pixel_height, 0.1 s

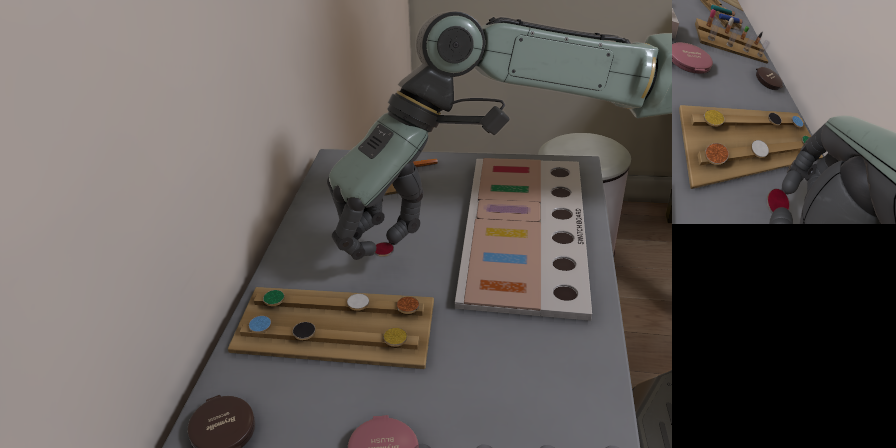R 0 508 656, -2 100 0, -87 -2 -49, 8, tips 22 37 129, 24 75 131, 8 53 78, -13 49 71. Base. Camera 548, -6 58 81, 99 11 0

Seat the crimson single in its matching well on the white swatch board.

R411231039500500499492t501504499i501496498m500501499r500501499 B500500500
